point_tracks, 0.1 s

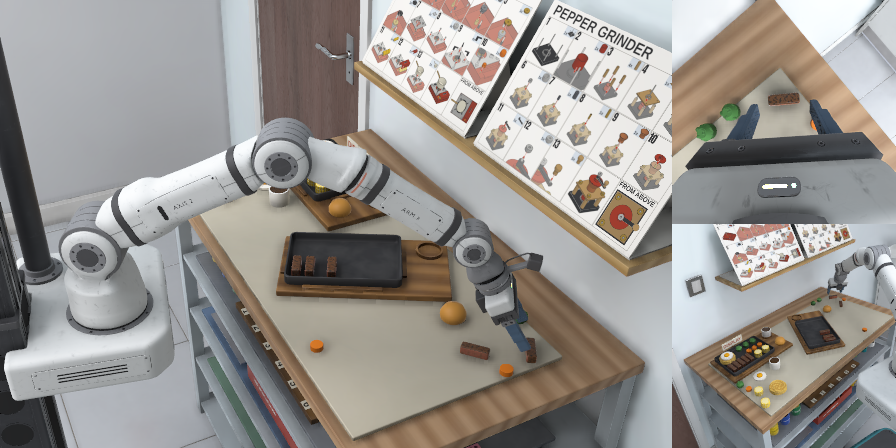R 353 201 1589, 50 75 43, -13 56 -82, 73. Base. Camera 1968, 0 -83 -55
0: (494.9, 283.5, 1.537)
1: (519.8, 313.2, 1.627)
2: (522.4, 345.6, 1.551)
base: (0.000, 0.000, 0.000)

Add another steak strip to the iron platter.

0: (495.6, 285.3, 1.539)
1: (520.4, 314.9, 1.629)
2: (523.3, 347.2, 1.553)
